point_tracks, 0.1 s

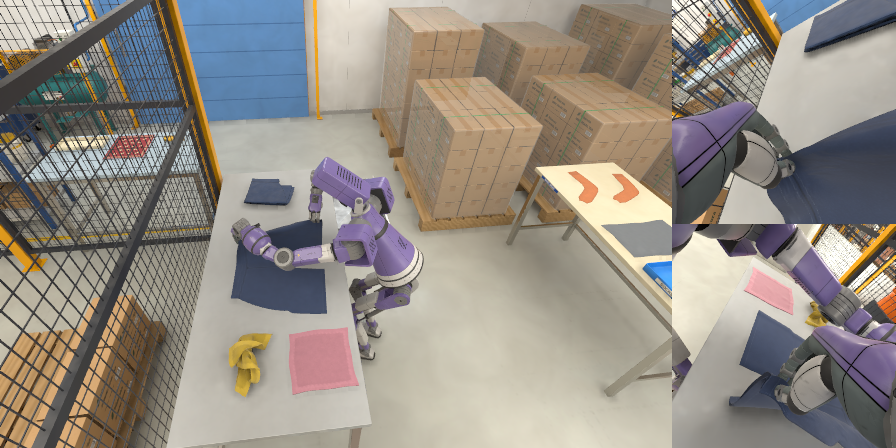R -96 -26 1844, -1 74 68, -17 67 -73, 0, tips 16 45 121, 20 61 125, 4 59 124, -13 57 122. L -508 94 1902, 0 74 68, 58 55 -60, 0, tips 18 -45 122, 21 -60 125, 4 -56 124, -12 -52 122. Base. Camera 2262, 1 -74 -68
0: (316.2, 200.3, 1.763)
1: (317.2, 216.8, 1.851)
2: (316.4, 219.3, 1.837)
3: (0.016, 0.045, 0.121)
4: (0.020, 0.061, 0.125)
5: (0.004, 0.059, 0.124)
6: (-0.013, 0.057, 0.122)
10: (237.7, 224.0, 1.821)
11: (242.5, 241.3, 1.896)
12: (241.0, 239.1, 1.908)
13: (0.018, -0.045, 0.122)
14: (0.021, -0.060, 0.125)
15: (0.004, -0.056, 0.124)
16: (-0.012, -0.052, 0.122)
base: (0.000, 0.000, 0.000)

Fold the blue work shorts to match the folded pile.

0: (316.3, 200.2, 1.763)
1: (317.3, 216.7, 1.851)
2: (316.5, 219.2, 1.837)
3: (0.019, 0.066, 0.110)
4: (0.020, 0.044, 0.118)
5: (0.005, 0.053, 0.121)
6: (-0.012, 0.056, 0.121)
13: (0.019, -0.068, 0.110)
14: (0.020, -0.041, 0.117)
15: (0.004, -0.049, 0.121)
16: (-0.012, -0.053, 0.122)
base: (-0.002, 0.006, 0.000)
